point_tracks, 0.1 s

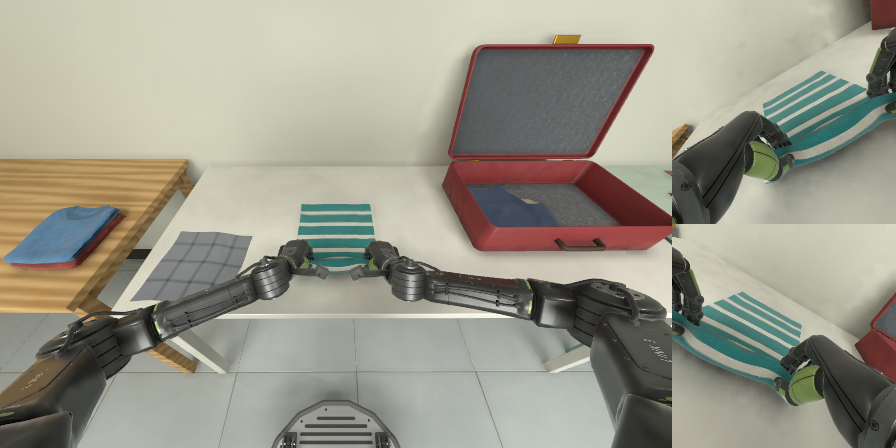R 94 118 698, -20 48 85, 1 -87 49, 7, tips 17 40 123, 21 62 126, 4 61 126, -13 56 122, -27 56 109. L -80 114 699, 20 48 85, 0 87 -49, 8, tips 17 -39 123, 21 -61 126, 4 -62 126, -13 -56 122, -28 -56 110. Base. Head 0 46. Camera 625, 0 -69 -72
0: (382.2, 246.9, 0.596)
1: (367.3, 267.6, 0.691)
2: (366.7, 258.9, 0.705)
3: (0.017, 0.040, 0.123)
4: (0.021, 0.062, 0.126)
5: (0.004, 0.061, 0.126)
6: (-0.013, 0.056, 0.122)
7: (-0.027, 0.056, 0.109)
10: (293.6, 245.7, 0.596)
11: (307.6, 266.5, 0.692)
12: (308.2, 257.6, 0.706)
13: (0.017, -0.039, 0.123)
14: (0.021, -0.061, 0.126)
15: (0.004, -0.062, 0.126)
16: (-0.013, -0.056, 0.122)
17: (-0.028, -0.056, 0.110)
base: (0.000, 0.000, 0.000)
head: (0.001, 0.801)

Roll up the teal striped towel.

0: (382.3, 242.2, 0.589)
1: (367.6, 267.2, 0.678)
2: (367.1, 260.9, 0.690)
3: (0.018, 0.056, 0.116)
4: (0.020, 0.047, 0.121)
5: (0.004, 0.053, 0.123)
6: (-0.012, 0.053, 0.122)
7: (-0.027, 0.055, 0.109)
10: (293.1, 241.2, 0.589)
11: (307.1, 266.3, 0.678)
12: (307.6, 260.0, 0.690)
13: (0.017, -0.053, 0.118)
14: (0.020, -0.048, 0.122)
15: (0.004, -0.055, 0.123)
16: (-0.013, -0.054, 0.121)
17: (-0.028, -0.055, 0.110)
head: (0.001, 0.799)
